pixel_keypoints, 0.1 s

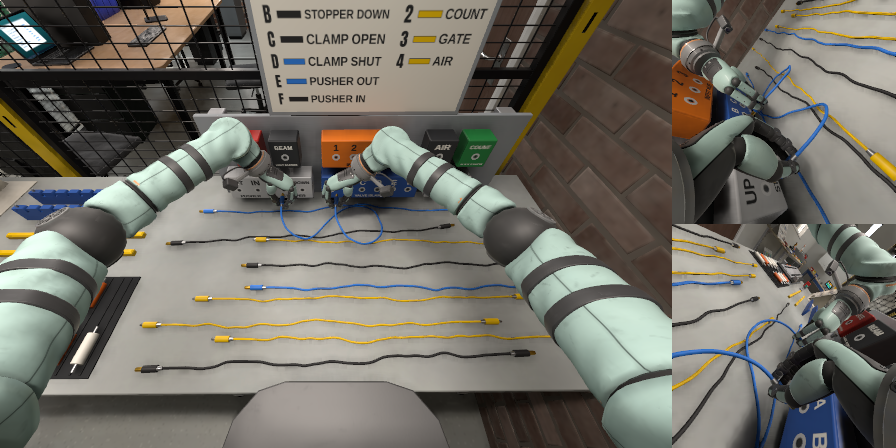R 0 -54 656, -9 57 81, -100 -5 -8, 6, tips 13 30 104, 20 47 105, 5 49 106. L -143 -56 657, -16 58 80, -99 -5 -16, 6, tips 12 -30 105, 21 -47 105, 6 -49 106. Base. Head 0 45. Camera 552, 0 -62 -79

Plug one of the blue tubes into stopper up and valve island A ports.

R501417505500466507493467507t502518492i498492497m499490495 L444416508441466509448466507t502478491i497509496m499510495 B500500500
